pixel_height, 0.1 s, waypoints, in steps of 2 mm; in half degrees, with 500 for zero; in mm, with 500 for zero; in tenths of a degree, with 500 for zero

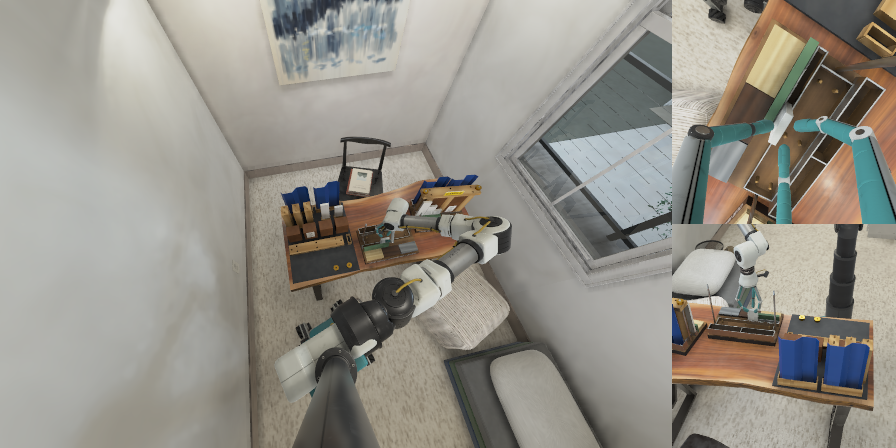R 266 1135 491, 0 100 -3, -22 3 98, 29, tips 0 -21 199, 18 11 199, -18 11 199. Base. Camera 2010, 0 89 45, 100 1 0

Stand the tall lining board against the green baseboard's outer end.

R376225462499500499504t500498500i501501500m499501500 B500500500
